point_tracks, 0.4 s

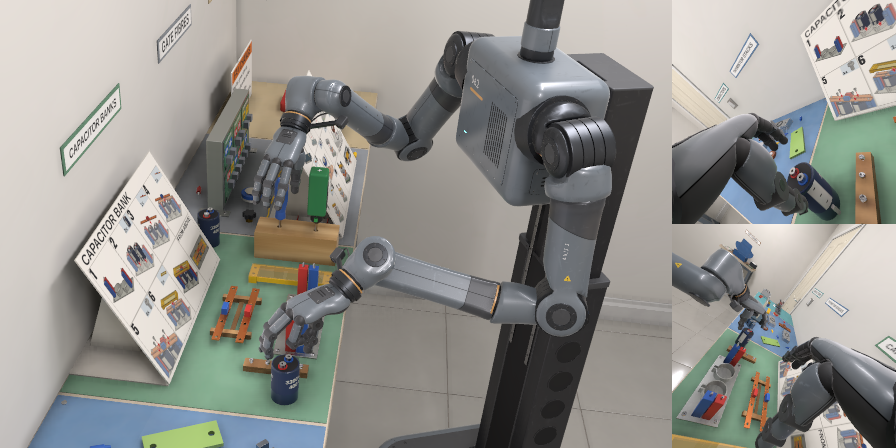R -107 -59 1647, -14 93 34, -33 29 -90, 96, tips 17 -13 122, 29 106 123, 6 107 125, -18 107 121. L -85 219 1430, -34 89 31, 76 6 65, 76, tips 17 0 124, 28 -92 125, 6 -93 125, -13 -40 67. Base. Camera 1056, 6 -85 -52
0: (289.9, 137.8, 1.605)
1: (293.6, 187.3, 1.699)
2: (271.9, 201.6, 1.594)
3: (0.017, -0.013, 0.122)
4: (0.029, 0.106, 0.123)
5: (0.006, 0.107, 0.125)
6: (-0.018, 0.107, 0.121)
10: (309.5, 287.9, 1.393)
11: (308.6, 345.1, 1.462)
12: (265.5, 347.1, 1.399)
13: (0.017, 0.000, 0.124)
14: (0.028, -0.092, 0.125)
15: (0.006, -0.093, 0.125)
16: (-0.013, -0.040, 0.067)
base: (0.000, 0.000, 0.000)

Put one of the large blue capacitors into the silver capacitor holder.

4: (0.029, 0.106, 0.124)
10: (307.8, 308.2, 1.416)
11: (304.0, 363.5, 1.481)
12: (267.2, 366.0, 1.426)
13: (0.017, -0.011, 0.124)
14: (0.028, -0.085, 0.125)
15: (0.006, -0.086, 0.124)
16: (-0.013, -0.040, 0.066)
